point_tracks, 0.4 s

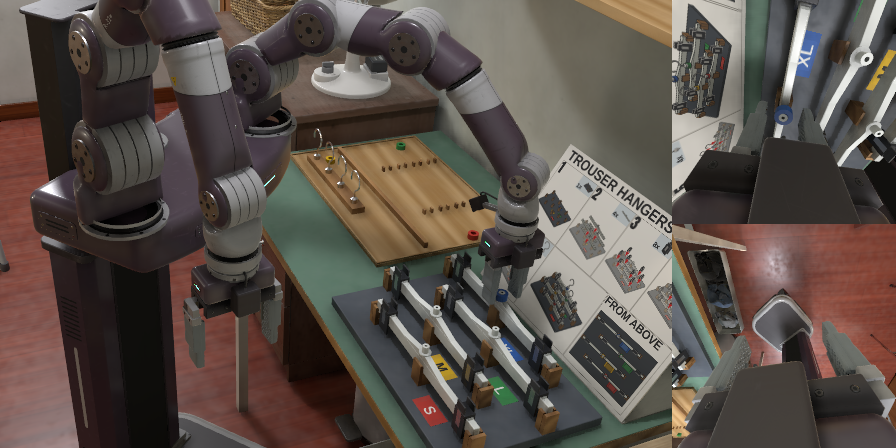R -134 156 1091, -6 84 54, -86 23 -46, 94. L 285 115 1418, -6 84 53, -92 17 -36, 42. Base. Camera 931, 6 -84 -53
0: (232.3, 267.3, 1.026)
1: (271.5, 328.7, 1.117)
2: (192.5, 354.7, 1.064)
10: (513.0, 231.5, 1.354)
11: (485.7, 293.9, 1.407)
12: (516.3, 286.7, 1.429)
base: (0.000, 0.000, 0.000)

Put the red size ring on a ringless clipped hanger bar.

0: (232.1, 267.2, 1.026)
1: (271.4, 328.6, 1.117)
2: (192.4, 354.6, 1.064)
10: (513.7, 225.4, 1.349)
11: (486.3, 288.4, 1.401)
12: (517.0, 281.2, 1.424)
